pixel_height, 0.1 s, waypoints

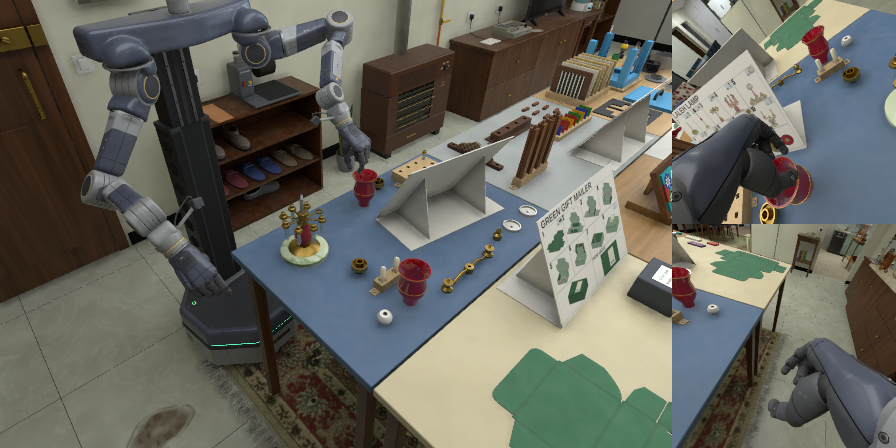R -274 764 721, 32 91 25, 60 1 -80, 24, tips 15 19 124, 15 74 125, 7 44 74, -10 40 66, -21 39 59. L 58 740 1217, 1 100 -1, -77 2 64, 12, tips 16 -28 124, 15 -67 125, 6 -44 74, -10 -40 66, -21 -39 60. Base. Camera 917, 0 63 78, 100 0 0

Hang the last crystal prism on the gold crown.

R222284152500500499499t500500500i500501500m500500500r500500499l500500500 L374158167500503499499t501500500i500501500m500500500r500499499l500500500 B500500500
